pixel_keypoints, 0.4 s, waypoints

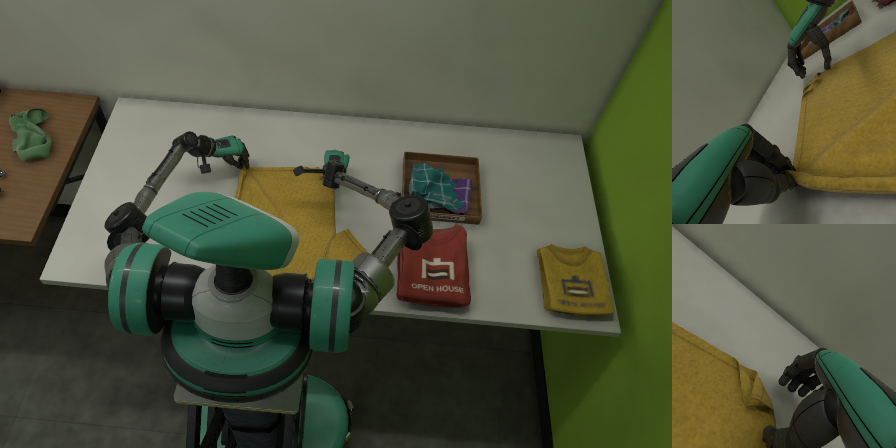R -17 -161 1853, -1 38 93, 7 -92 38, 50, tips 15 14 125, 21 79 125, 4 79 125, -12 80 122, -28 82 109. L -297 -185 1865, 21 46 86, -88 47 -3, 0, tips 18 -46 124, 22 -57 127, 5 -46 125, -13 -47 121, -27 -49 109. Base. Camera 2262, 2 -57 -82

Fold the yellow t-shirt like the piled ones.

R494394501493434502495409500t500500500i500500500m500500500r500500500l500500500 L392380500403415500410409500t502461476i497528487m500510494r500500500l500500500 B500500500
